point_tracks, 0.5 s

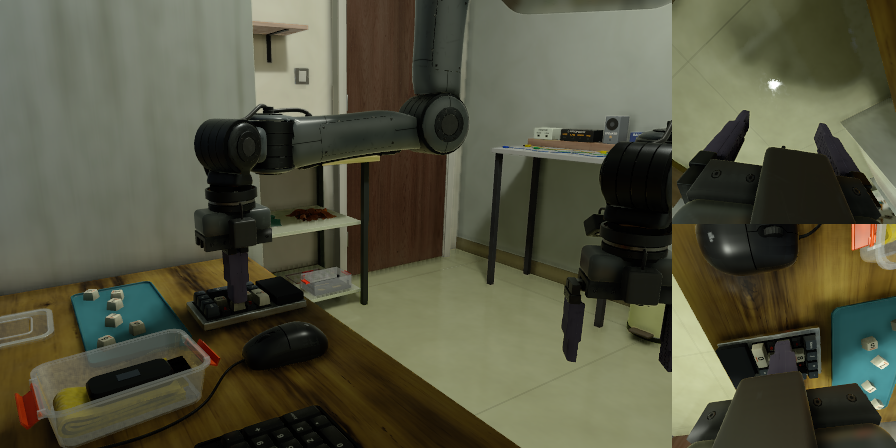R -142 98 709, 1 97 24, -85 13 -51, 0. L 331 150 580, 1 97 24, -97 -5 23, 94. Base. Camera 308, -1 -97 -24
0: (231.4, 209.2, 0.681)
1: (242.8, 289.7, 0.715)
2: (229.5, 292.5, 0.704)
10: (631.6, 253.4, 0.551)
11: (565.1, 346.1, 0.593)
12: (672.4, 356.7, 0.567)
base: (0.000, 0.000, 0.000)

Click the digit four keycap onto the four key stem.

0: (234.3, 218.9, 0.686)
1: (245.6, 298.2, 0.720)
2: (232.5, 301.1, 0.710)
10: (632.0, 253.6, 0.551)
11: (565.6, 346.3, 0.593)
12: (672.9, 356.8, 0.567)
